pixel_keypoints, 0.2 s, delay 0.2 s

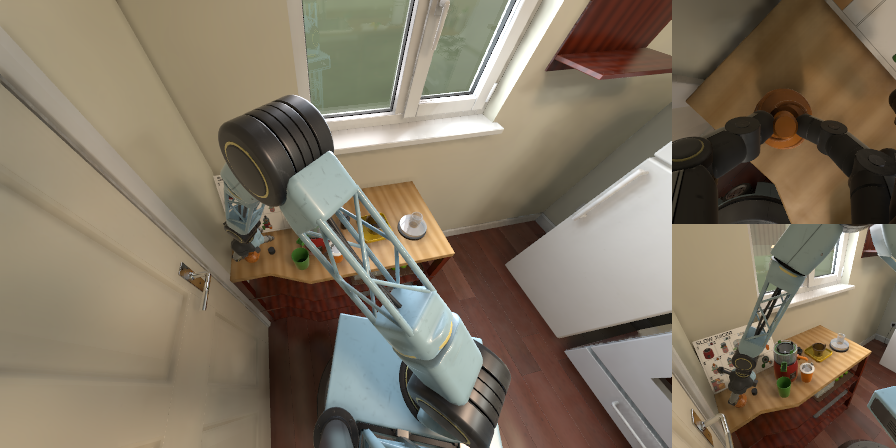R -368 110 947, -28 38 88, 59 -66 47, 15, tips 0 -20 175, 30 97 175, 0 19 177, -30 103 173. Camera 919, 0 -59 -80

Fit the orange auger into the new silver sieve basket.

R408519479409536485413531478t500517493i500498501m500473488r500499501
